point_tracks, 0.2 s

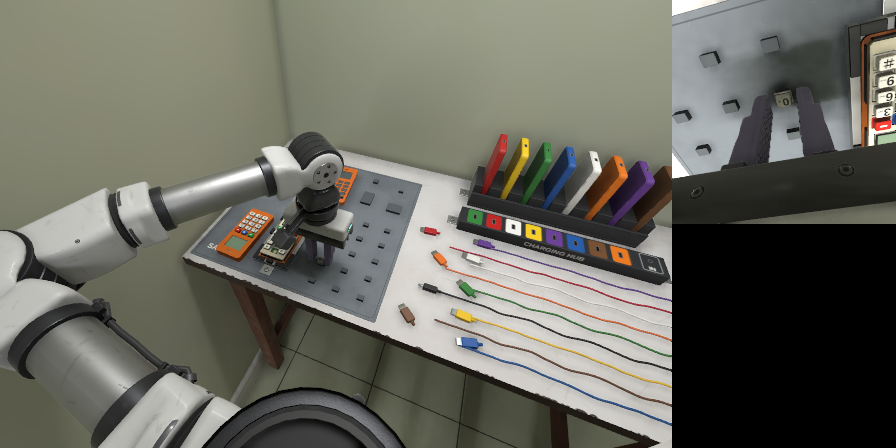R -30 62 604, 0 68 74, -92 -28 26, 22. Base. Camera 514, 0 -68 -74
0: (317.2, 211.6, 0.516)
1: (329.9, 258.3, 0.599)
2: (310.0, 251.6, 0.610)
base: (0.000, 0.000, 0.000)

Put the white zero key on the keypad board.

0: (317.2, 212.7, 0.517)
1: (326.8, 258.1, 0.602)
2: (313.0, 253.5, 0.610)
